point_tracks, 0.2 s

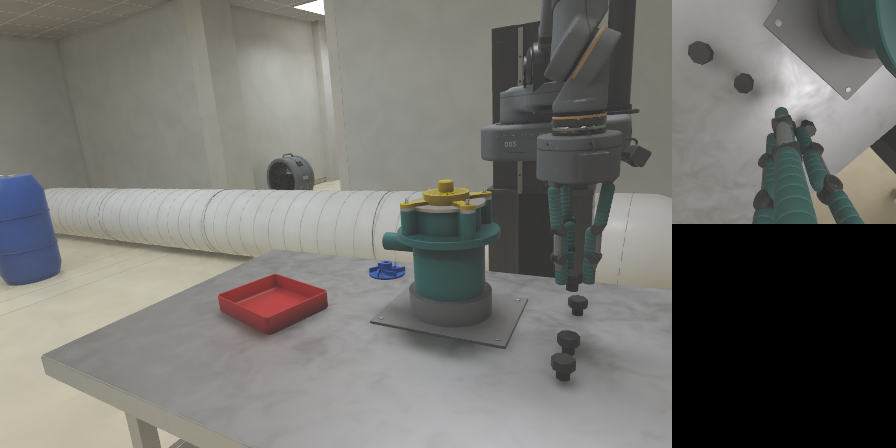R 343 70 641, 10 96 25, -76 -9 64, 25. Camera 1104, -9 -97 -23
0: (574.9, 189.8, 0.611)
1: (589.3, 273.5, 0.627)
2: (555.0, 268.5, 0.656)

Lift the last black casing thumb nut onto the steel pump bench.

0: (576.2, 221.8, 0.621)
1: (585.5, 304.6, 0.635)
2: (561.2, 297.3, 0.665)
